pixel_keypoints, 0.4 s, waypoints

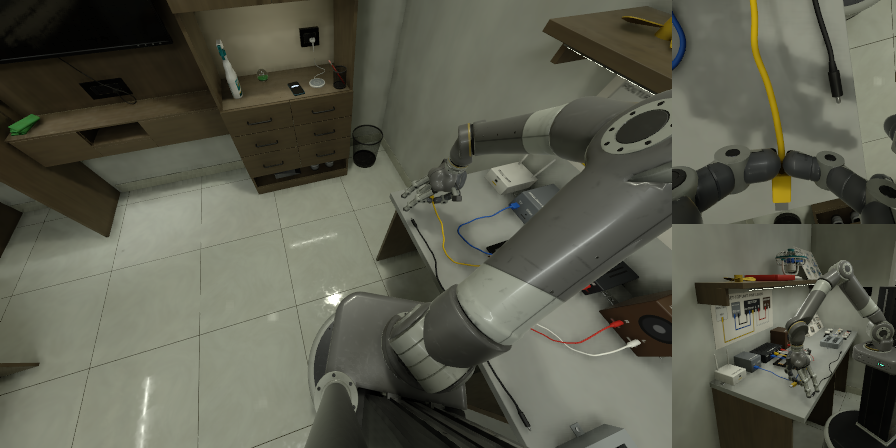R 357 -83 837, -3 51 86, -100 -4 -2, 1, tips 0 -15 158, 30 95 176, 0 9 160, -30 95 176. Base. Camera 741, 0 -51 -86

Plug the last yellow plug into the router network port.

R626407462611445465609443469t500505497i500501500m500492496r500500500 B500500500
